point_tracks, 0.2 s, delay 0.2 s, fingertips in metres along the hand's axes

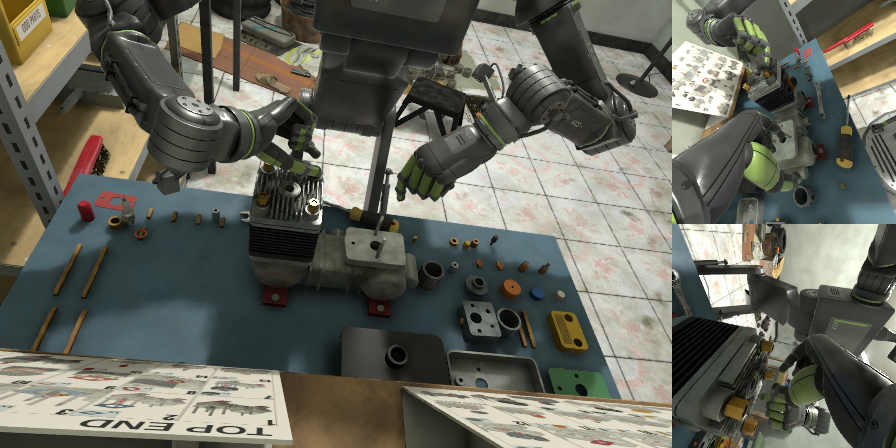R -34 -95 646, 72 39 57, -5 -79 61, 10, tips 15 29 125, 15 64 125, 7 43 74, -10 41 66, -22 39 59. L 144 -53 728, -18 64 75, 94 -12 32, 39, tips 15 -10 124, 15 -84 125, 7 -43 74, -10 -40 66, -21 -39 60. Base. Camera 662, 18 -65 -74
0: (243.4, 116.1, 0.578)
1: (311.9, 166.1, 0.637)
2: (311.6, 152.0, 0.655)
3 thumb: (0.015, 0.029, 0.125)
4 index: (0.015, 0.064, 0.125)
5 middle: (0.007, 0.043, 0.074)
6 ring: (-0.010, 0.041, 0.066)
7 little: (-0.022, 0.039, 0.059)
10: (447.7, 134.3, 0.639)
11: (436.5, 189.8, 0.738)
12: (405.4, 193.1, 0.719)
13 thumb: (0.015, -0.010, 0.124)
14 index: (0.015, -0.084, 0.125)
15 middle: (0.007, -0.043, 0.074)
16 ring: (-0.010, -0.040, 0.066)
17 little: (-0.021, -0.039, 0.060)
base: (0.000, 0.000, 0.000)

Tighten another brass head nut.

0: (245.9, 117.8, 0.577)
1: (314.6, 166.3, 0.638)
2: (313.6, 152.0, 0.656)
3 thumb: (0.015, 0.029, 0.124)
4 index: (0.016, 0.064, 0.125)
6 ring: (-0.010, 0.041, 0.065)
7 little: (-0.021, 0.039, 0.058)
10: (447.8, 134.2, 0.639)
11: (436.5, 189.7, 0.738)
12: (405.4, 193.0, 0.719)
13 thumb: (0.015, -0.009, 0.125)
16 ring: (-0.010, -0.040, 0.065)
